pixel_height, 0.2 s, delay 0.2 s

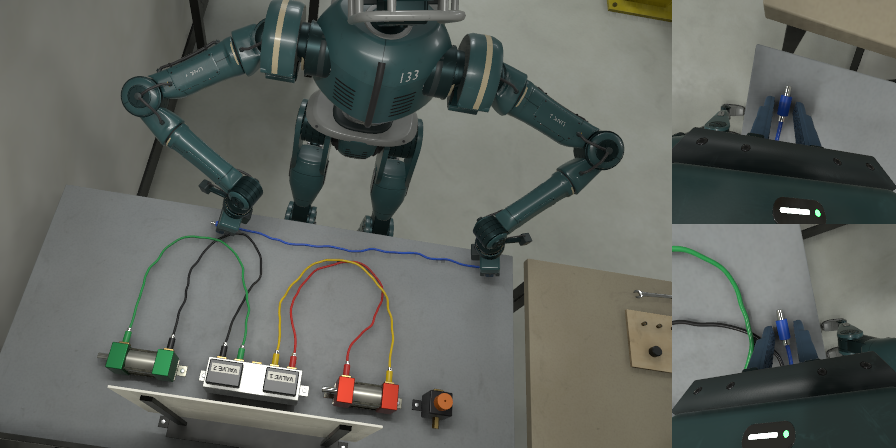R -157 1329 613, -33 94 6, 17 0 99, 27. L 541 1329 522, 33 94 -4, -11 0 -99, 27. Base. Camera 1343, 9 90 42, 99 -10 0

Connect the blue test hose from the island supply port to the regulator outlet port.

R221223013500500500473 L489266014500500500473 B500500500
